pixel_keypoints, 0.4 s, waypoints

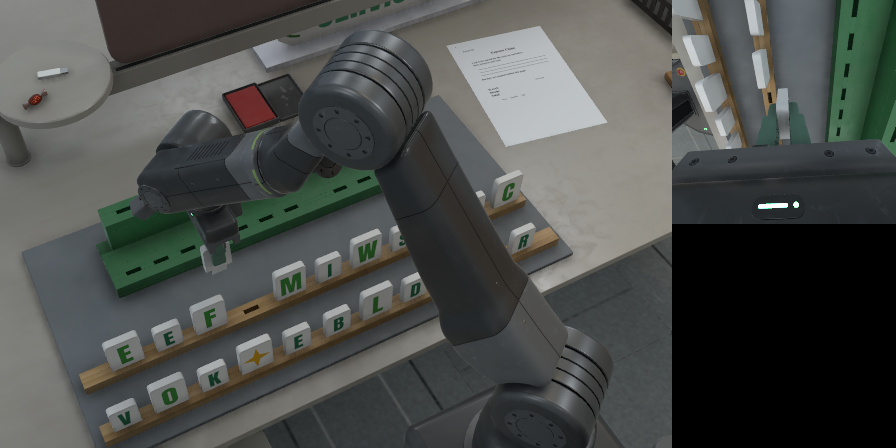R -177 41 1327, 0 63 78, -46 -69 55, 11. Base. Camera 1223, 0 -62 -78

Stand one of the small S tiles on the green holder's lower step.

R287445539304529539299514534 B500500500
